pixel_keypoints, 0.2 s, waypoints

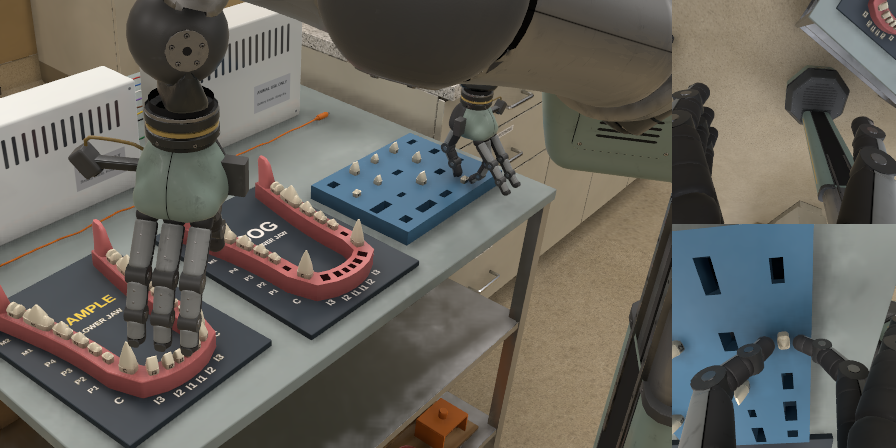R 254 -101 1723, -4 84 54, 76 38 -53, 17, tips 0 -18 145, 23 97 134, 0 16 147, -23 102 129. L -131 52 796, -5 84 54, 18 -52 83, 126, tips 0 76 145, 23 -74 147, 0 -74 147, -23 -74 147. Base. Camera 882, 5 -84 -54

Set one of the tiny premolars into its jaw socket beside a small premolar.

R635342502622421500633428503t500505500i500505496m500494500r500501500 L349410500378519500327659500 B500500500
